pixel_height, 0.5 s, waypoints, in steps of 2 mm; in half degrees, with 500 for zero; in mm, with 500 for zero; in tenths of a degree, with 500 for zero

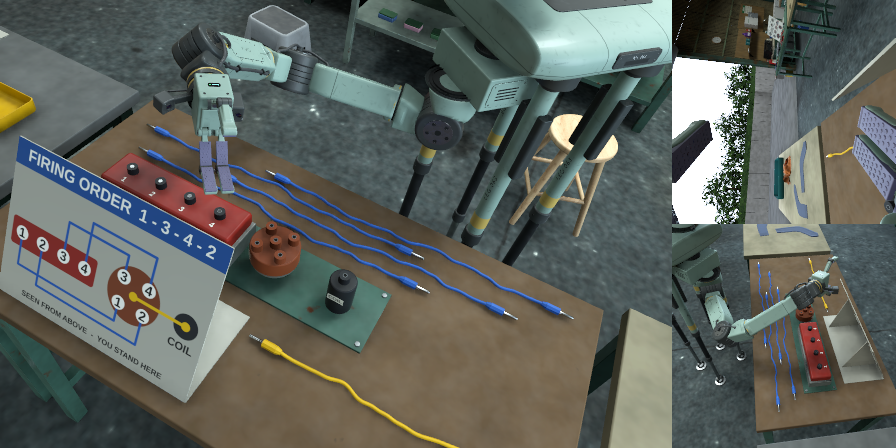R -93 535 547, 29 14 -95, -16 98 9, 120. Base. Camera 1742, 10 76 64, 99 -13 0

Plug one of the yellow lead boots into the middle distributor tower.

R207169599525487563500 B500500500
